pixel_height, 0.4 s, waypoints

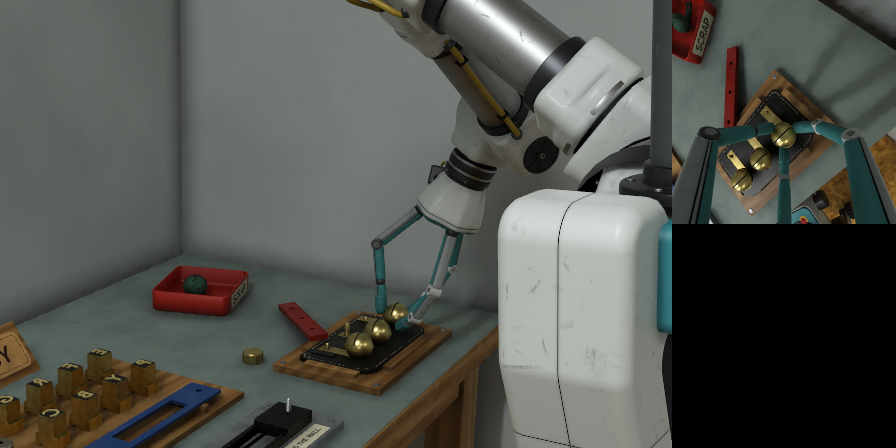R 94 496 1348, -36 92 12, 88 38 -27, 27, tips 0 -21 199, 17 9 199, -17 11 199. Base. Camera 534, 1 27 96, 100 -3 0

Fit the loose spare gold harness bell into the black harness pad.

R397317033500500500484t500508498i489492496m510493497 B500500500
